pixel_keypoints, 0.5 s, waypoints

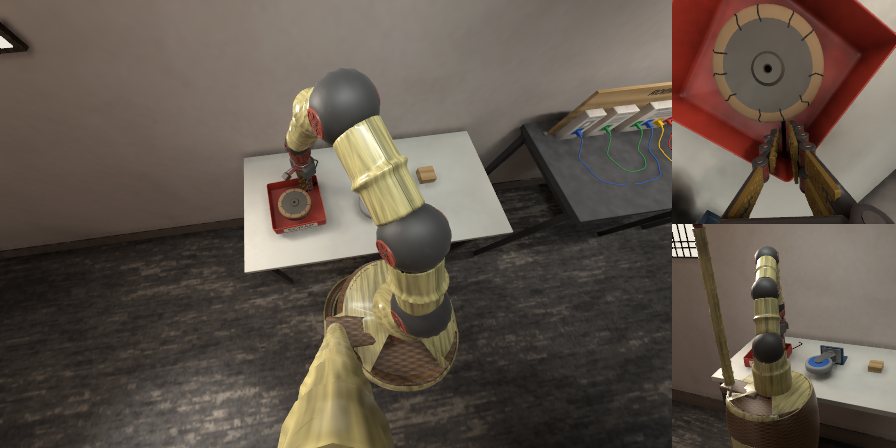R -125 -168 990, 0 35 94, -75 -62 24, 15. Camera 1725, 0 -36 -93

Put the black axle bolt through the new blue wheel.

R468421514474447512468441512
